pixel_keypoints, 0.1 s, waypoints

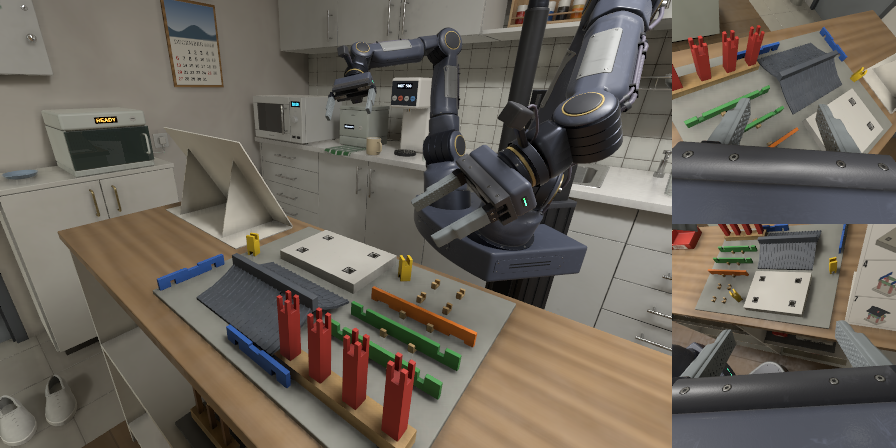R 34 -312 926, -18 89 -43, -91 2 42, 110. L 137 -7 479, -82 51 25, -16 -63 76, 71. Base. Camera 1269, 1 -92 -38

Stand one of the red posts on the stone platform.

R518287500 L669430490583486454605528492 B500500500
